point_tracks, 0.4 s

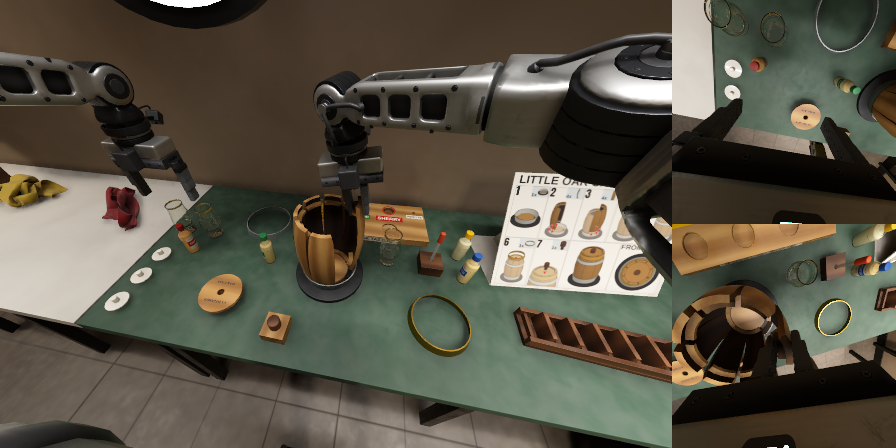R 47 -33 468, 20 73 65, 97 -4 -26, 20. L -376 -72 503, 0 72 69, 99 11 -11, 110. Base. Camera 547, 0 -72 -69
0: (348.3, 153.9, 0.390)
1: (348.3, 207.9, 0.473)
2: (367.3, 206.8, 0.463)
10: (134.5, 138.4, 0.420)
11: (194.0, 193.8, 0.495)
12: (141.7, 188.4, 0.510)
base: (0.000, 0.000, 0.000)

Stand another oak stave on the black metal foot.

0: (347.2, 171.3, 0.414)
1: (351.3, 219.5, 0.495)
2: (360.4, 219.2, 0.490)
10: (134.5, 138.3, 0.420)
11: (194.0, 193.7, 0.495)
12: (141.7, 188.4, 0.510)
